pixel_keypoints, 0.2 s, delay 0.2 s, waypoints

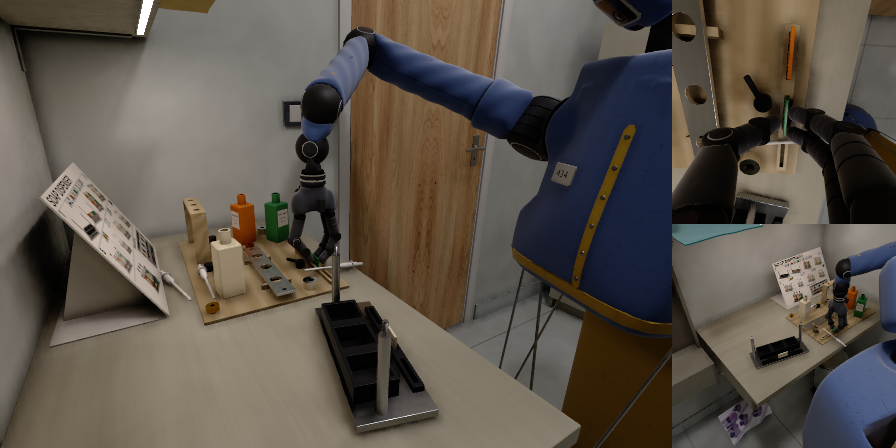R -54 76 903, 0 95 31, 88 -15 45, 8, tips 0 -16 177, 15 15 178, -15 15 178. Base. Camera 401, 0 -95 -31

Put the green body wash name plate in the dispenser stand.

R477476501474546503482544499t500507499i500494500m500494500 B500500499
